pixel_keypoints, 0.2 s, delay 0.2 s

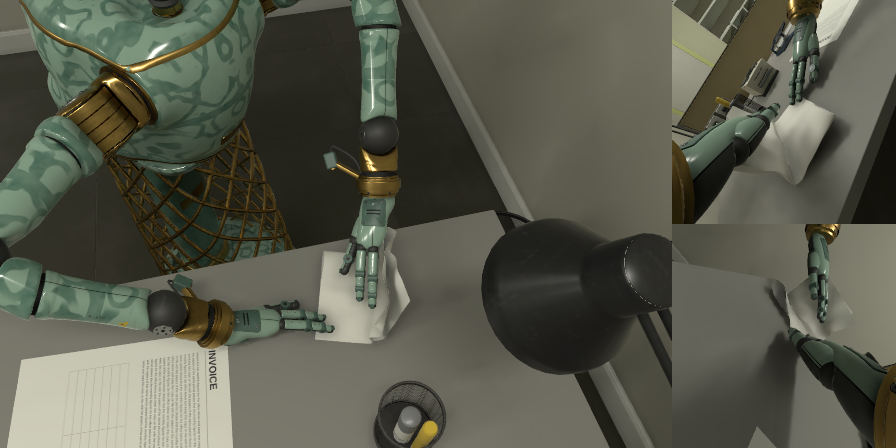R -94 183 813, 19 60 78, 97 -26 -3, 25, tips 46 87 63, 23 121 81, 4 129 85. L 56 57 837, 11 64 76, 12 -77 63, 25, tips 47 -87 62, 22 -121 81, 4 -129 86. Camera 1505, 0 -55 -84

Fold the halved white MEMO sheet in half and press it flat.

R415622502427681502446674504t500500500i499500500m501488511 L523519523530569520528601525t500500500i500501501m500500500
